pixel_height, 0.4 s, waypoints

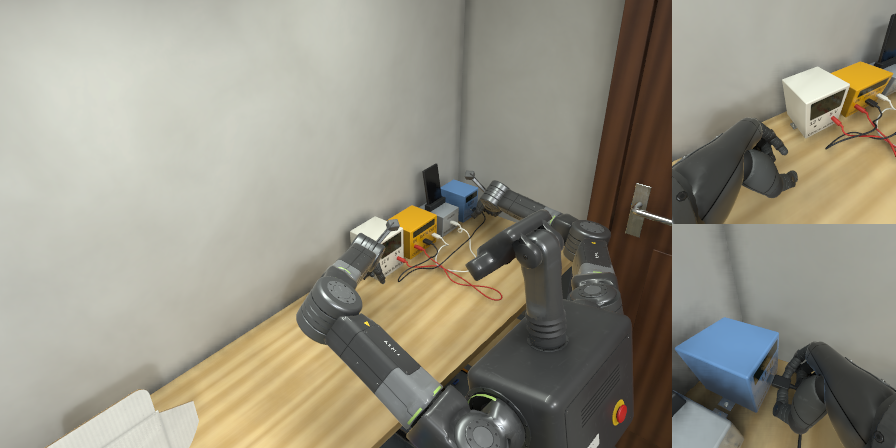R 391 985 1642, -38 84 39, 67 -4 74, 4, tips 17 32 107, 19 58 108, 7 45 63, -10 43 56, -22 42 51. L 39 918 1239, 40 89 23, 59 -5 -80, 15, tips 15 -26 125, 15 -68 126, 6 -43 74, -10 -41 66, -22 -39 60. Base. Camera 1012, -4 52 86, 100 7 0

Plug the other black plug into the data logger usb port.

R475212028495502505496t501509495i503487493m500500500r499500500l501499501 L375275094500500501501t500500500i500500500m500500499r500500500l500500500 B500500499
